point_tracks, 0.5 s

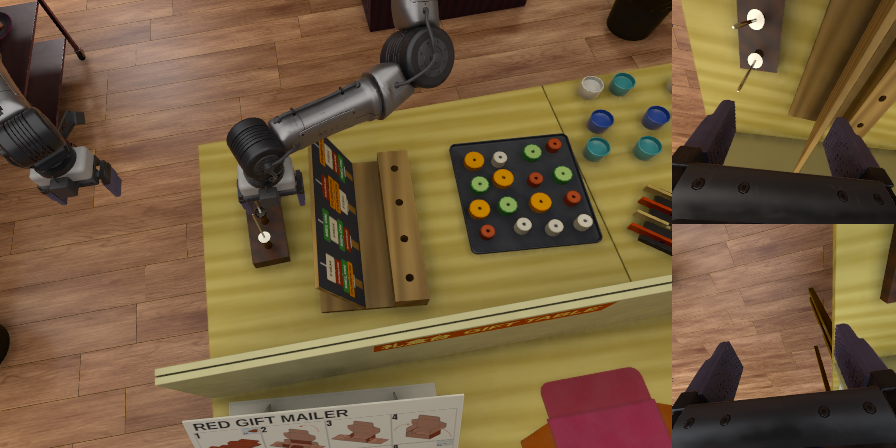R -477 -66 893, 5 41 91, 99 -16 1, 94. L -117 -49 891, 5 41 91, 99 -16 1, 90. Base. Camera 1047, -5 -41 -91
0: (49.8, 154.9, 0.784)
1: (58.6, 193.4, 0.892)
2: (117.3, 184.1, 0.894)
10: (261.6, 165.1, 0.782)
11: (302.2, 193.2, 0.892)
12: (245.7, 202.2, 0.890)
base: (0.000, 0.000, 0.000)

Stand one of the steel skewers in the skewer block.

0: (49.6, 154.9, 0.784)
1: (58.4, 193.4, 0.892)
2: (117.1, 184.1, 0.894)
10: (235.0, 179.1, 0.814)
11: (260.8, 207.0, 0.923)
12: (239.5, 210.5, 0.923)
